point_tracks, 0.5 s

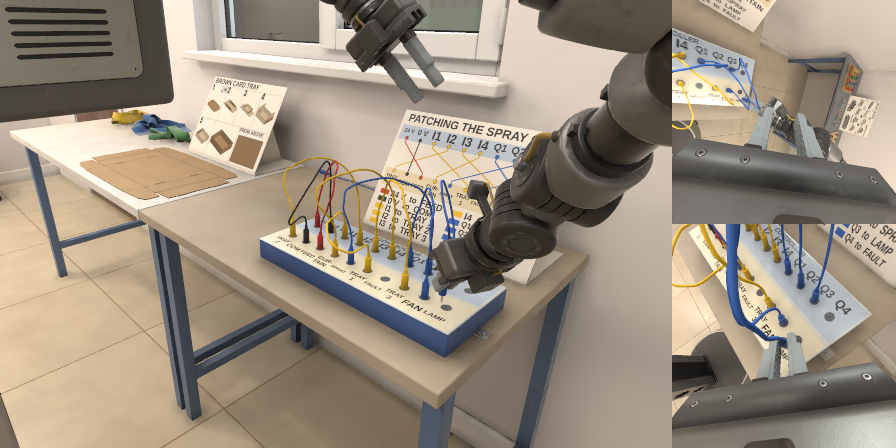R 167 88 712, -23 46 86, 94 -13 32, 11. L 128 -200 676, 62 78 7, 55 -37 -75, 30. Base. Camera 1208, 1 -92 -40
0: (484.3, 248.6, 0.609)
1: (435.5, 282.6, 0.707)
2: (453.1, 279.2, 0.717)
10: (373.2, 17.4, 0.668)
11: (436.2, 74.4, 0.657)
12: (412.0, 94.9, 0.695)
base: (0.000, 0.000, 0.000)

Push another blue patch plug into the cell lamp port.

0: (490.9, 247.7, 0.624)
1: (445.6, 280.7, 0.724)
2: (456.6, 278.5, 0.731)
10: (373.5, 16.9, 0.667)
11: (436.7, 74.1, 0.656)
12: (412.4, 94.6, 0.694)
